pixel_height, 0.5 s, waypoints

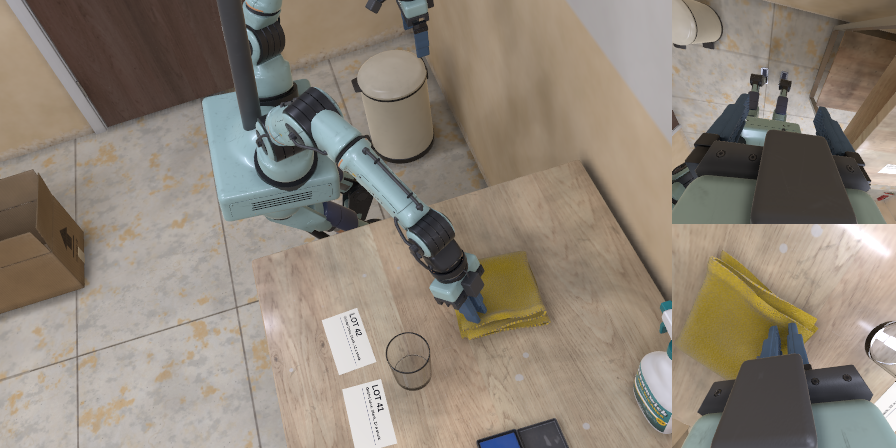R 26 1233 668, 28 94 -20, -59 0 -81, 14. L -30 1100 1313, 0 100 0, 23 0 -97, 94. Camera 1267, -16 79 59, 98 19 0

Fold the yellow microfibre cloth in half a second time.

R476313034500500500500 L415036167
